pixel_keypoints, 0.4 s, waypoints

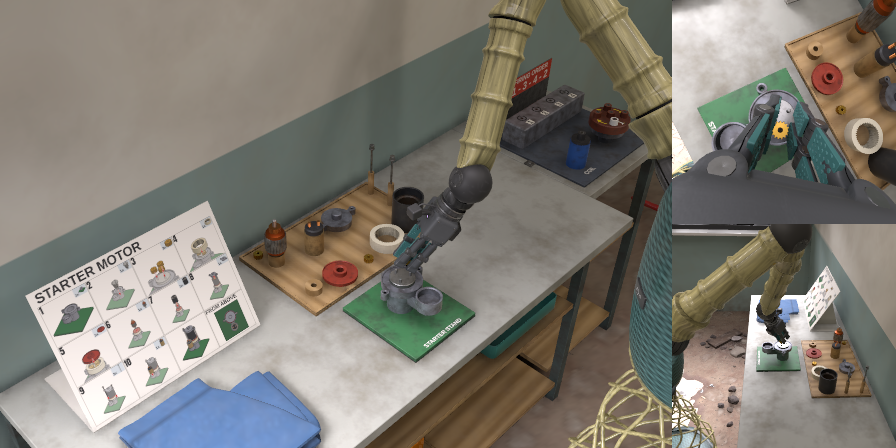R 155 73 1859, -50 68 53, -2 -62 78, 20. Camera 1358, 0 -78 -62

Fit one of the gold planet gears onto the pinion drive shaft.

R602493500571558502569542499
